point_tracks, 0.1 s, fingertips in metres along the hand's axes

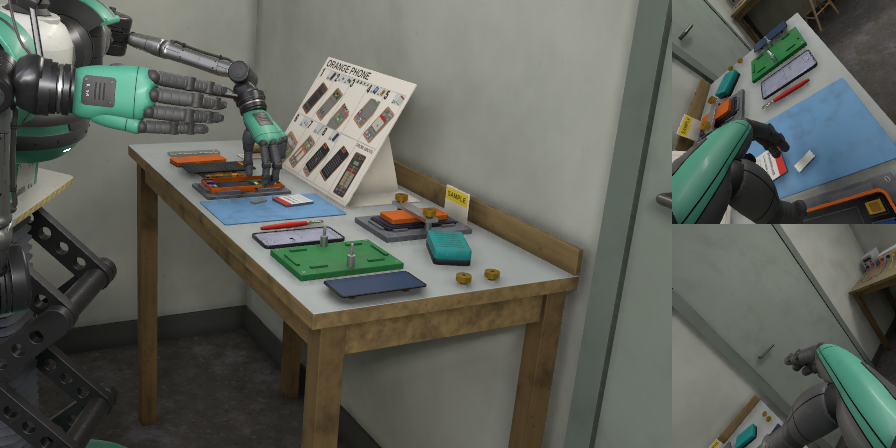R -191 -166 1080, 58 -2 81, 81 15 -57, 96, tips 15 -12 123, 21 106 124, 4 106 125, -13 107 122, -28 104 102. L -166 -104 1846, -7 95 32, -59 -30 75, 61, tips 15 -9 124, 23 -85 125, 6 -85 125, -10 -40 66, -21 -39 60. Camera 1354, 7 -95 -31
0: (105.7, 79.3, 0.982)
1: (150.7, 88.2, 1.113)
2: (215.8, 93.6, 1.046)
3 thumb: (0.015, -0.012, 0.123)
4 index: (0.021, 0.106, 0.124)
5 middle: (0.004, 0.106, 0.125)
6 ring: (-0.013, 0.107, 0.122)
7 little: (-0.028, 0.104, 0.102)
10: (260.1, 119.2, 1.808)
11: (247.9, 169.6, 1.876)
12: (267.8, 179.2, 1.815)
13 thumb: (0.015, -0.009, 0.124)
14 index: (0.023, -0.085, 0.125)
15 middle: (0.006, -0.085, 0.125)
16 ring: (-0.010, -0.040, 0.066)
17 little: (-0.021, -0.039, 0.060)

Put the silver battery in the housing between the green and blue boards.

0: (105.8, 79.4, 0.982)
1: (150.6, 88.3, 1.113)
2: (215.9, 93.6, 1.046)
10: (263.6, 119.7, 1.806)
11: (249.0, 170.5, 1.871)
12: (274.4, 179.2, 1.819)
13 thumb: (0.015, -0.008, 0.124)
